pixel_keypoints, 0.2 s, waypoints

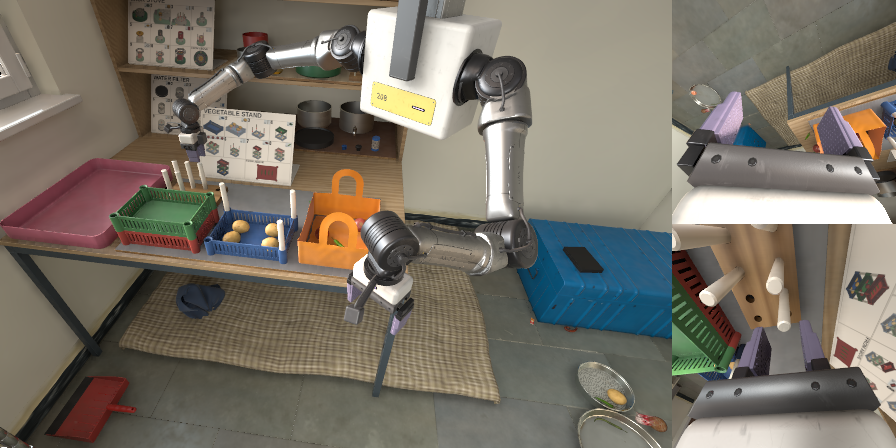R -532 -262 1280, -4 77 63, 12 -63 77, 38. L 78 160 639, -4 77 63, -73 -46 51, 94. Base. Camera 813, 4 -77 -63

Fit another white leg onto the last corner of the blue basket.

R355359508 B500500500
